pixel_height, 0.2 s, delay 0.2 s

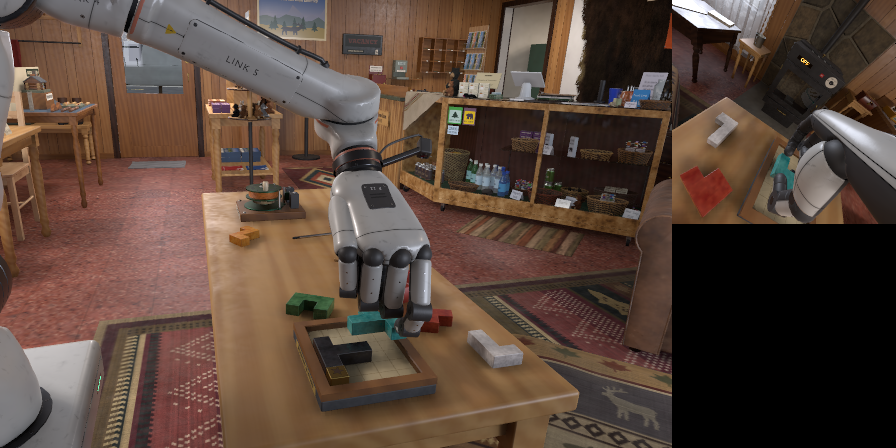R 80 308 549, 2 100 -1, 28 -1 -96, 21, tips 24 37 156, 24 95 157, 9 64 89, -14 61 80, -31 59 73. Base. Camera 361, 1 31 95, 100 -3 0

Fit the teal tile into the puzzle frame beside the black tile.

R389324050500500501485t502520492i503483493m500500500r500500500l500500500 B500500500
